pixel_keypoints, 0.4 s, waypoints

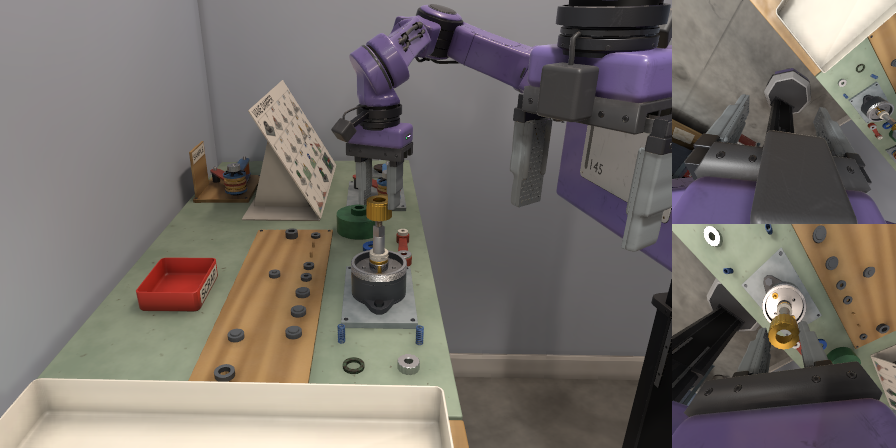R 71 -43 875, 3 91 40, -87 -17 46, 41. L 194 -12 427, 3 92 40, -51 -33 80, 94. Base. Camera 500, -3 -91 -41

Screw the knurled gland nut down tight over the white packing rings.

R542412531555518533528510527 L765242500 B500500500
